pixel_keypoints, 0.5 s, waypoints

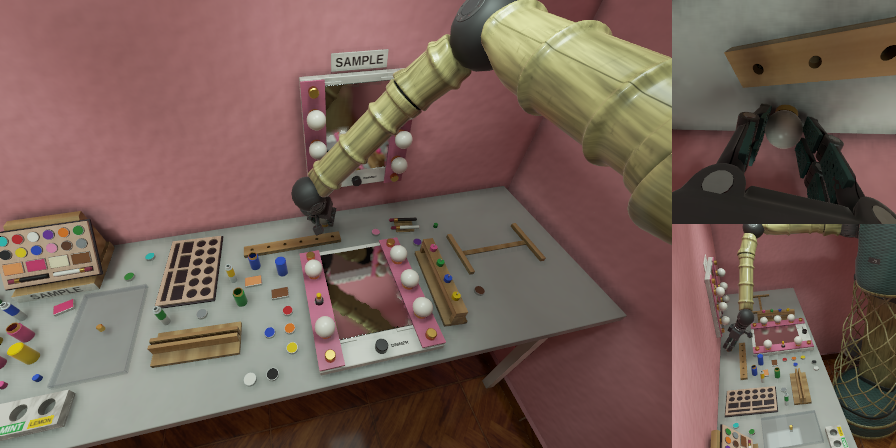R -41 -24 999, 12 22 97, -97 -16 16, 44. Camera 1541, 0 -70 -72

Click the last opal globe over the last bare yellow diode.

R475468432491487441474483440
